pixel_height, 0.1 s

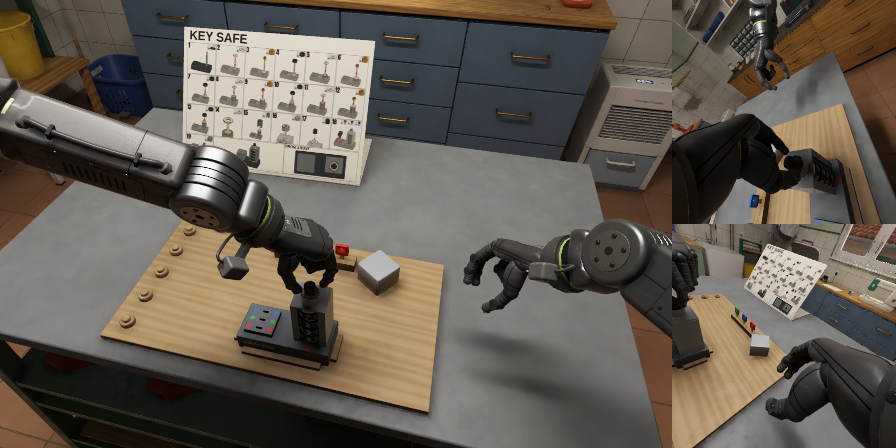R 194 496 390, -40 91 -7, -19 0 98, 34, tips 12 16 104, 20 63 105, 5 63 105, -8 34 55, -18 33 50. L -37 479 390, 0 100 0, -96 0 -27, 13, tips 12 -22 104, 12 -58 105, 5 -37 62, -8 -34 55, -18 -32 50. Base. Camera 638, 0 69 73, 100 1 0

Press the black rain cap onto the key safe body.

R480291141500500500499t500500500i500500500m500500500r500500500l500500499 L309283159500500500494t500497500i500504500m500500500l500500500 B500500500
